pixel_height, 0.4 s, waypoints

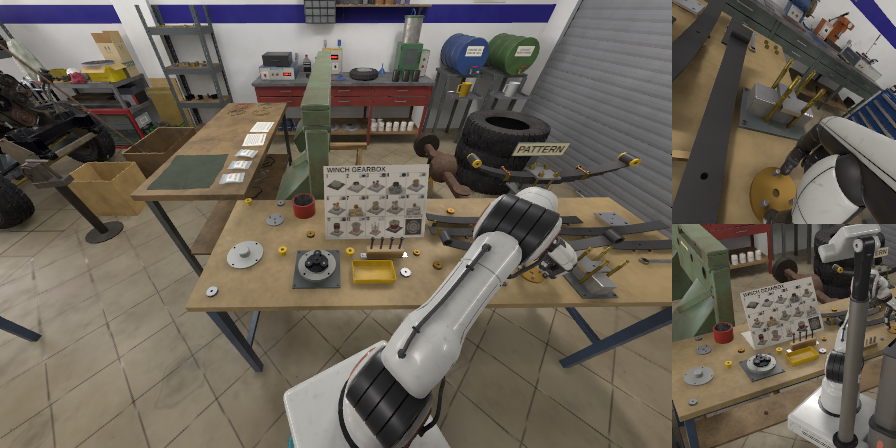R 719 695 495, 0 100 0, 88 1 -47, 32, tips 21 30 177, 22 106 178, 9 62 94, -14 58 83, -30 58 75. Base. Camera 720, 0 69 73, 100 0 0

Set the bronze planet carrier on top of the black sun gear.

R539263060500500500485t503529493i503477495m500501496r499502497l500501497
